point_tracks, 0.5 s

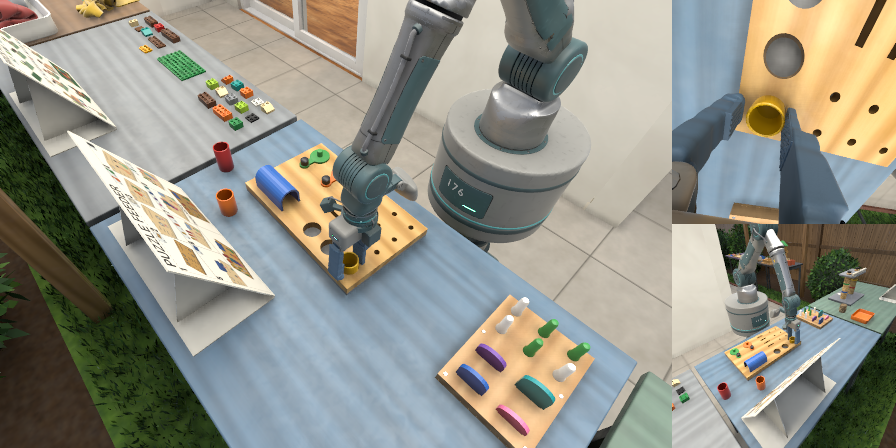R 45 73 820, 1 63 78, 76 -51 40, 49. Base. Camera 729, 1 -63 -78
0: (358.1, 221.9, 0.726)
1: (343.9, 265.8, 0.806)
2: (367.5, 248.5, 0.833)
base: (0.000, 0.000, 0.000)

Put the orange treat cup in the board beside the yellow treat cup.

0: (357.1, 209.2, 0.703)
1: (342.6, 255.7, 0.783)
2: (367.0, 238.3, 0.810)
